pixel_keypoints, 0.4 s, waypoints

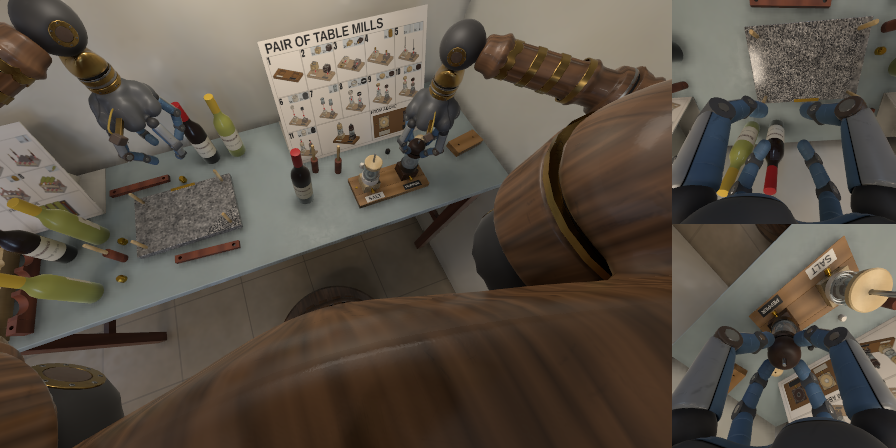R 245 -238 746, 0 39 92, -46 -82 34, 46, tips 0 -32 179, 33 0 179, 0 33 179, -32 0 179. L -446 -202 649, 0 38 92, -49 81 -34, 68, tips 0 44 179, 44 0 179, 0 -44 179, -44 0 179. Base. Camera 1622, 0 -38 -92

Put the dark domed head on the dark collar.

R599316451591383454576354463t500491500i508500500m500508500r491500500 L295328500t500500500i500500500m500500500r500500500 B500500500
